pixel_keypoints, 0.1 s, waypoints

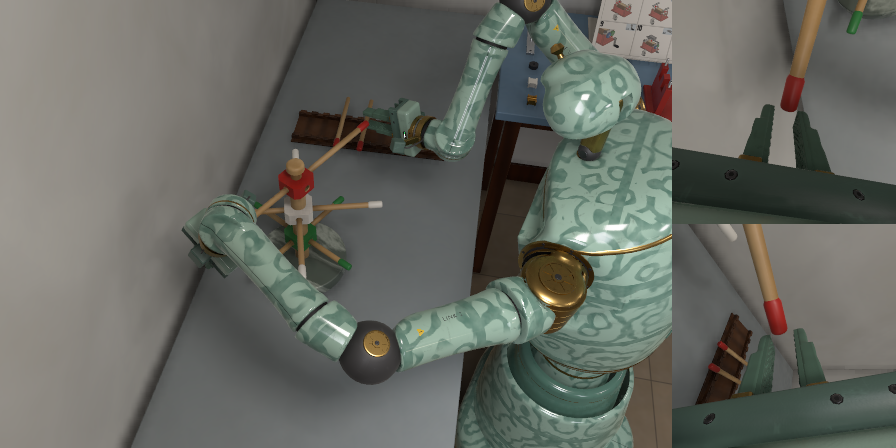R 76 -228 1432, -76 -29 58, -21 -74 -64, 22. L -237 59 1205, -34 28 90, 66 75 2, 21. Base. Camera 1232, -1 -63 -77

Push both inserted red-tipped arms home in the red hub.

R579359500534348495533336505 L382521500373552500366540500 B500501501
